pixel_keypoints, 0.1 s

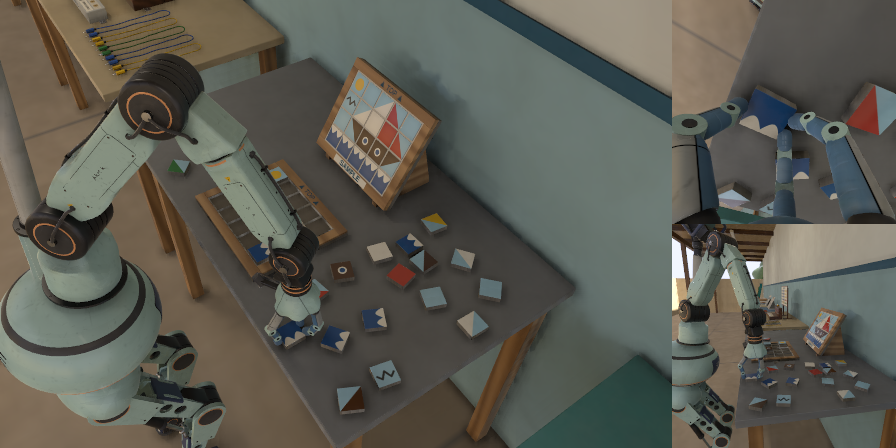R -77 219 1226, 0 68 74, 83 -41 38, 37, tips 0 -52 146, 11 7 147, -11 7 147. Base. Camera 1074, 1 -67 -74

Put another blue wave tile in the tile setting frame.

R461601497455658499471644495t500508499i497495498m503495498 B500500500
